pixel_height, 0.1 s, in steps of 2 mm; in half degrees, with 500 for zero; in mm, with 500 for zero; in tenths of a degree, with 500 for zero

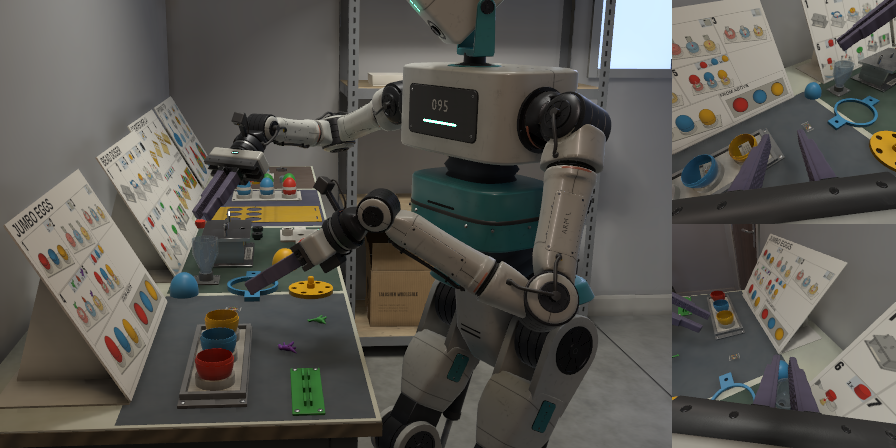R -265 370 1567, -40 57 -71, -87 0 49, 15. L -127 435 1322, -77 57 30, 36 0 93, 46. Base. Camera 1325, 0 24 97, 100 -1 0

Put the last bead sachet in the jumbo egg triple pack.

R203211477 L270281437500503500500 B500500500
